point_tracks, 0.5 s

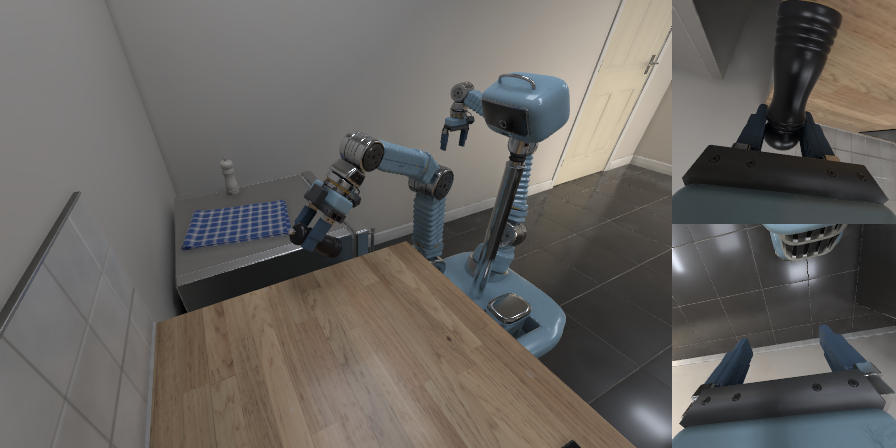R 521 -351 1359, 4 83 55, -91 26 -33, 94. L -72 31 657, -56 82 9, 57 47 -67, 46. Camera 1405, -4 -83 -55
0: (456.6, 116.7, 1.293)
1: (461.6, 142.1, 1.377)
2: (441.6, 146.5, 1.340)
10: (333.0, 191.1, 0.646)
11: (309.6, 245.1, 0.635)
12: (294.3, 229.9, 0.679)

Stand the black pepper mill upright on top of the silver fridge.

0: (456.7, 116.7, 1.293)
1: (461.7, 142.2, 1.377)
2: (441.6, 146.5, 1.340)
10: (308.2, 178.8, 0.737)
11: (270.6, 213.7, 0.720)
12: (266.2, 202.1, 0.762)
